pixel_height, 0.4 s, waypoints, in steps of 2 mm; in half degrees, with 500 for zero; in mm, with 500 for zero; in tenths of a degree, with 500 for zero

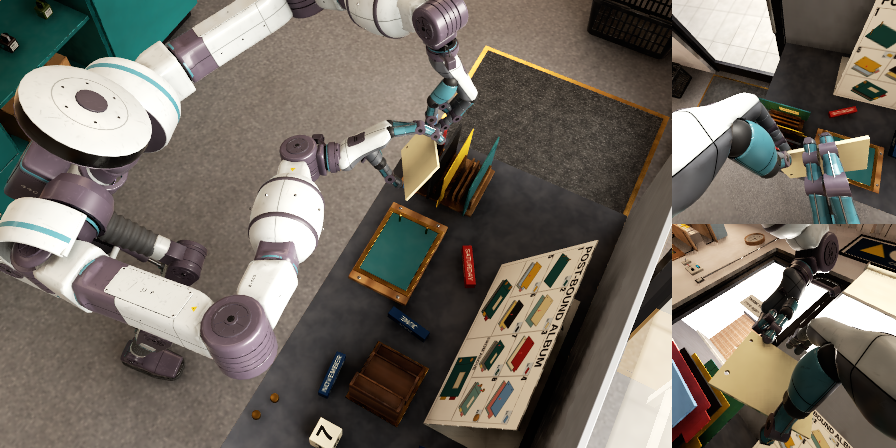R 155 1281 872, 86 49 -15, 51 -82 25, 119, tips 22 -20 149, 30 135 151, 6 134 152. L 195 1254 943, -44 84 -33, -85 -50 -15, 0, tips 20 -49 152, 25 -68 154, 9 -56 79. Base. Camera 2372, -1 87 49, 100 1 0

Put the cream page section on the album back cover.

R417159544503501499498t500507503i500491503m500493502 L433123559499501499500t508465483i507533482m500500500 B500500500
